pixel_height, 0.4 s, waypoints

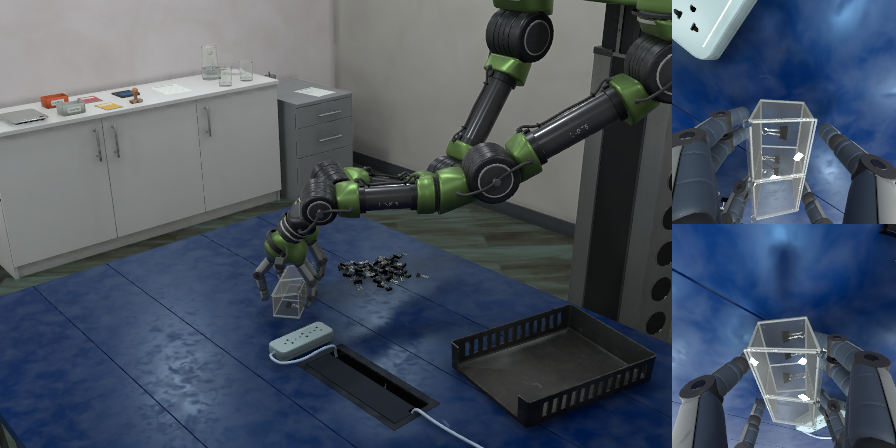R -98 784 1555, -5 98 -19, 98 1 -20, 52, tips 0 -34 145, 12 35 147, -12 35 147. L -117 777 1458, -3 100 1, -98 -3 20, 75, tips 0 47 146, 12 -46 147, -12 -46 147. Camera 817, -1 39 92, 100 2 0

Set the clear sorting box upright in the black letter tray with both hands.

R297278032500500500486t500515497i500488498m500489498 L286298034500500500486t500492500i500508500m500508500
